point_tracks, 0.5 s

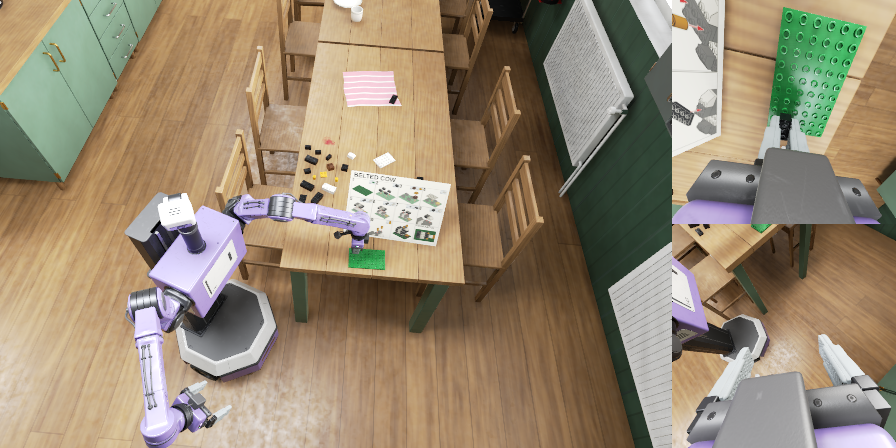R -354 506 1264, 38 1 93, 77 55 -32, 94. L 86 109 1891, -4 54 84, -6 84 -54, 14. Base. Camera 2431, 4 -55 -84
0: (183.9, 413.5, 1.153)
1: (199.7, 384.1, 1.283)
2: (226.4, 410.9, 1.246)
10: (357.3, 233.7, 1.790)
11: (354.7, 251.6, 1.882)
12: (355.0, 244.8, 1.900)
base: (0.000, 0.000, 0.000)

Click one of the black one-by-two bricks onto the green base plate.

10: (357.9, 235.5, 1.803)
11: (355.4, 251.8, 1.898)
12: (355.5, 247.8, 1.909)
